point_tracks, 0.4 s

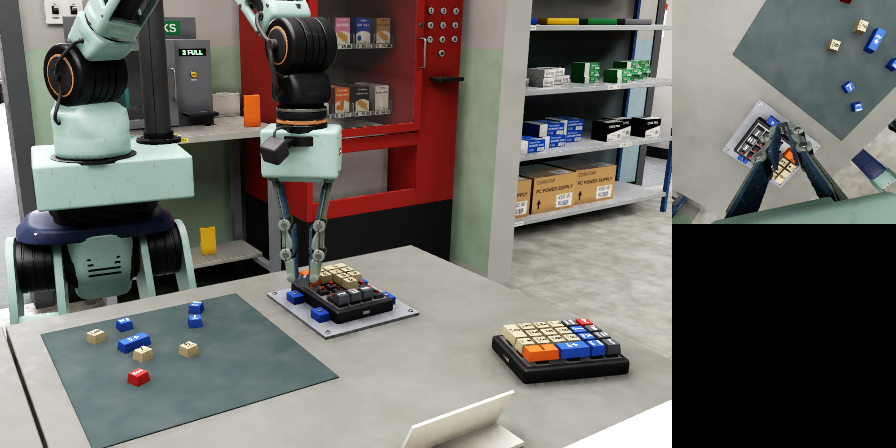R -43 54 905, 0 96 28, -100 -3 9, 15. Camera 385, 0 -96 -28
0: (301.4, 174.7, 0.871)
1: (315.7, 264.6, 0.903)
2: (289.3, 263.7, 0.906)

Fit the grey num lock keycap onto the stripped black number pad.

0: (353.7, 171.9, 0.903)
1: (361.5, 261.2, 0.926)
2: (345.0, 256.1, 0.946)
